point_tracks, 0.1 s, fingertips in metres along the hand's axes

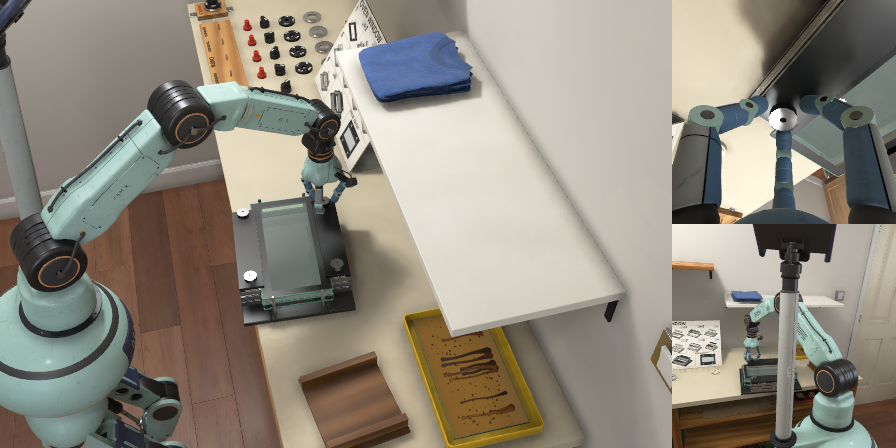R -30 -56 1965, 3 68 73, -94 28 -22, 37, tips 0 -27 146, 23 13 147, -22 13 146. Base. Camera 1491, -3 -68 -73
0: (320.4, 163.5, 1.877)
1: (333.4, 196.7, 1.971)
2: (311.5, 203.0, 1.958)
3 thumb: (0.000, -0.027, 0.146)
4 index: (0.023, 0.013, 0.147)
5 middle: (-0.022, 0.013, 0.146)
base: (0.000, 0.000, 0.000)

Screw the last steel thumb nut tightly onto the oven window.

0: (320.6, 163.4, 1.876)
1: (332.1, 197.1, 1.970)
2: (313.2, 202.5, 1.959)
3 thumb: (0.000, -0.023, 0.146)
4 index: (0.018, 0.011, 0.147)
5 middle: (-0.019, 0.011, 0.146)
